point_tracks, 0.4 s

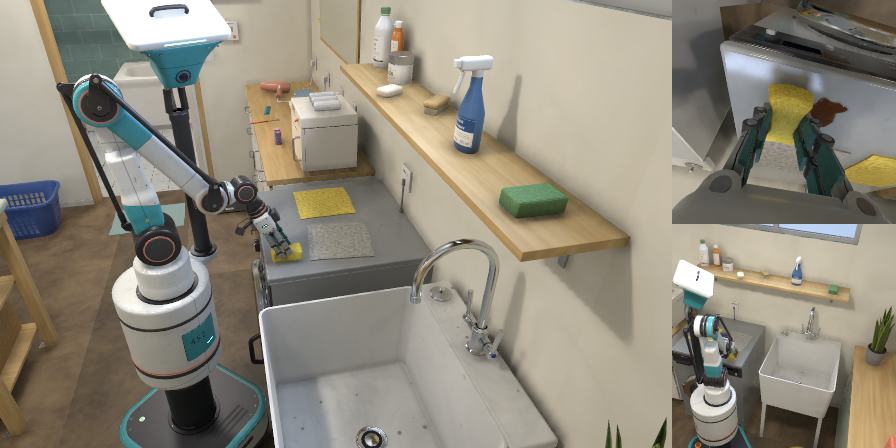R -175 77 1538, 42 72 56, -22 -52 83, 40. Camera 1786, 0 -85 -53
0: (264.0, 220.1, 1.471)
1: (283.3, 251.2, 1.514)
2: (281.1, 241.1, 1.563)

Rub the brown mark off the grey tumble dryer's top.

0: (263.7, 215.5, 1.523)
1: (282.2, 245.6, 1.567)
2: (280.2, 236.4, 1.614)
